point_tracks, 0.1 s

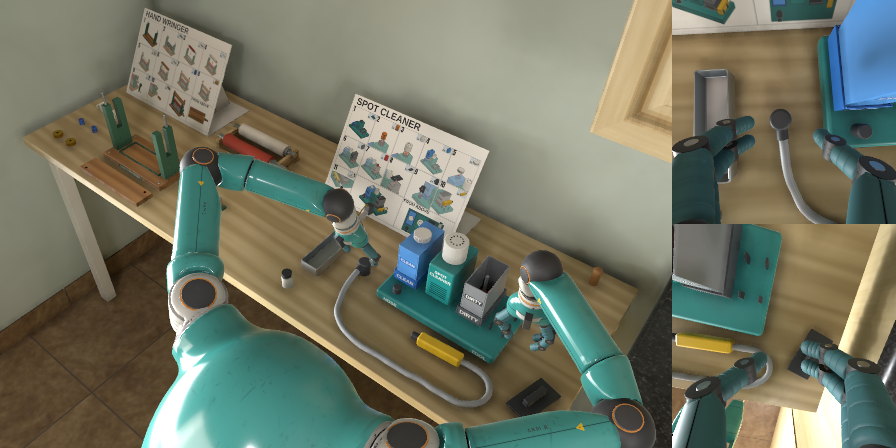R 388 235 1318, 7 65 75, 92 24 -30, 37, tips 0 -27 145, 12 26 146, -12 27 146. L 64 72 1567, 26 48 84, 71 50 -50, 64, tips 0 41 145, 12 -40 146, -12 -40 147. Base. Camera 1219, 0 -72 -69
0: (530.7, 304.1, 1.227)
1: (507.8, 332.2, 1.326)
2: (535.4, 340.2, 1.309)
3: (0.000, -0.027, 0.145)
4: (0.012, 0.026, 0.146)
5: (-0.012, 0.027, 0.146)
10: (349.2, 229.2, 1.467)
11: (373.2, 261.1, 1.546)
12: (348.4, 243.4, 1.588)
13: (0.000, 0.041, 0.145)
14: (0.012, -0.040, 0.146)
15: (-0.012, -0.040, 0.147)
base: (0.000, 0.000, 0.000)

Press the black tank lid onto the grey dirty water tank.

0: (536.1, 324.5, 1.214)
1: (514.9, 348.0, 1.318)
2: (540.8, 361.4, 1.293)
5: (-0.012, 0.026, 0.146)
10: (349.1, 229.2, 1.466)
11: (373.2, 261.1, 1.546)
12: (348.2, 243.3, 1.588)
15: (-0.012, -0.041, 0.147)
